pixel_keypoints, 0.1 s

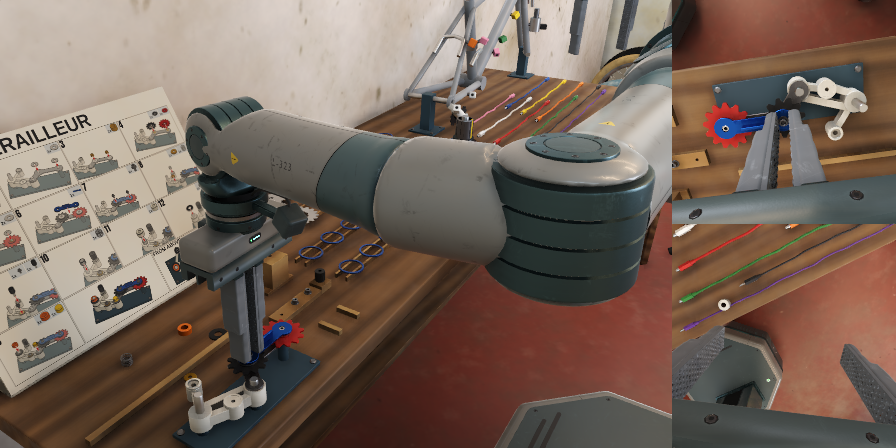R 606 -410 1466, 0 89 46, 93 -17 33, 128. L -105 143 750, 0 89 46, -56 38 -74, 12. Base. Camera 1323, 0 -89 -46

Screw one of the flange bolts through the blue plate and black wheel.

R770154500 L404542497399688492421660502 B500500500
